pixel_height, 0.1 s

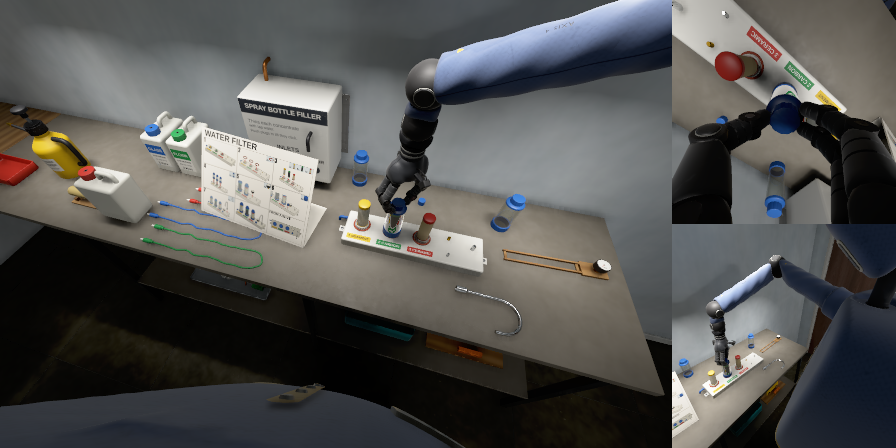R 184 643 569, 0 100 1, -94 0 -35, 34, tips 0 -28 176, 15 30 178, -15 29 179. Base. Camera 825, 0 80 61, 100 0 0

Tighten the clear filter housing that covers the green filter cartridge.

R398201182500503500484t500527489i500477493m500477492 B500500500
